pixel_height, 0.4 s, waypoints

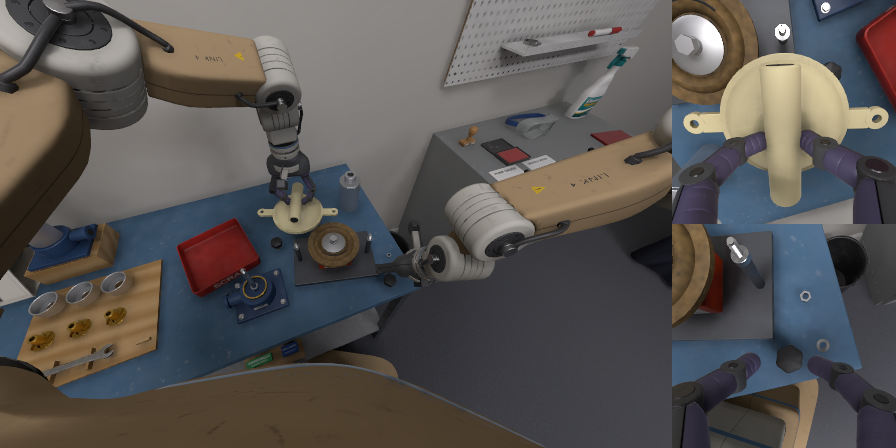R 143 512 242, -14 92 36, 99 12 8, 39, tips 0 -28 146, 0 28 146. L -104 439 403, 0 100 -1, -100 0 -3, 22, tips 0 19 145, 0 -20 146. Base. Head 7 53. Camera 602, 0 80 60, 100 0 0

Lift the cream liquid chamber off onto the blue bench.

R394269091500500500501t500501500i500500500 L273190138501509500485t500463477i500551462 B500500500
